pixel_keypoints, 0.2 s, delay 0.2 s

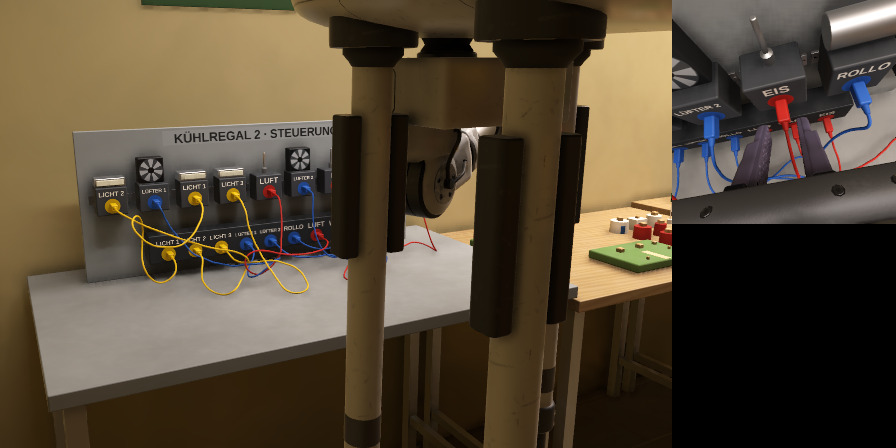R 26 -130 1707, -30 58 76, 89 -11 44, 28. Base. Camera 508, 0 -97 -24

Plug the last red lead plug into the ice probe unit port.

R535372450512424452529422451 B500500500
